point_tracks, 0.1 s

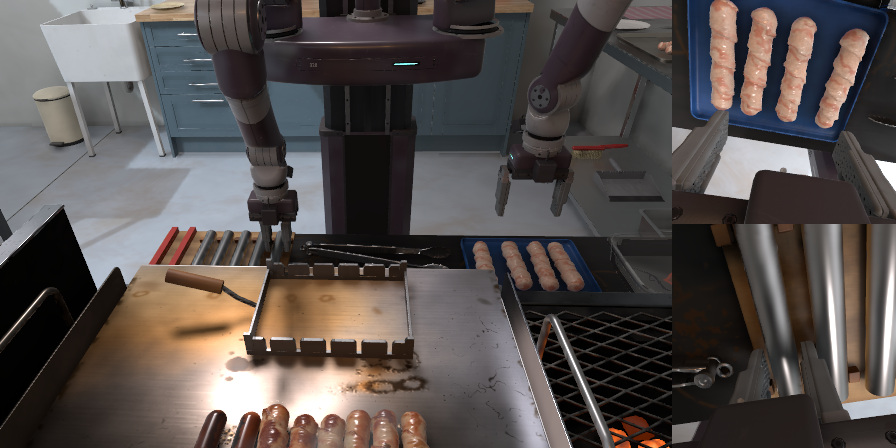R -125 43 1027, 3 83 56, -100 -1 7, 30. L 367 -31 909, 3 83 56, -100 -1 7, 94. Base. Camera 625, -3 -83 -55
0: (271.2, 194.9, 0.960)
1: (288.7, 243.0, 1.025)
2: (265.8, 242.6, 1.029)
10: (540.0, 149.0, 0.843)
11: (496.5, 206.5, 0.913)
12: (557.7, 206.8, 0.905)
base: (0.000, 0.000, 0.000)

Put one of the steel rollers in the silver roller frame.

0: (271.6, 195.4, 0.961)
1: (289.0, 243.4, 1.026)
2: (266.1, 243.1, 1.030)
10: (540.0, 149.0, 0.843)
11: (496.5, 206.5, 0.913)
12: (557.6, 206.7, 0.906)
